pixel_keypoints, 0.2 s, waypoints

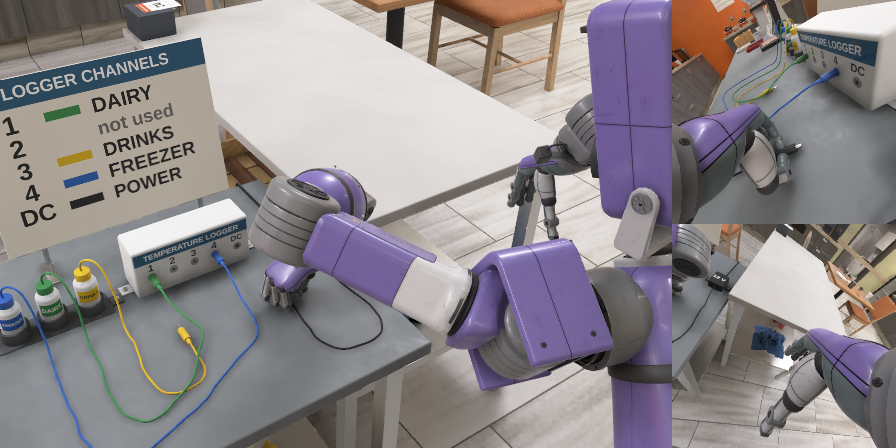R 316 -13 1136, 2 87 49, -29 -46 84, 96, tips 15 -12 123, 21 106 124, 4 106 125, -13 107 122. L -89 136 1257, -9 73 67, 82 -33 47, 0, tips 17 -36 105, 19 -56 107, 7 -44 69, -10 -41 61. Base. Camera 844, 1 -81 -59

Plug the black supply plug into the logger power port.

R703383500 L450529498451598498441605498t503479488i504519486m500500498r500500497 B500500500
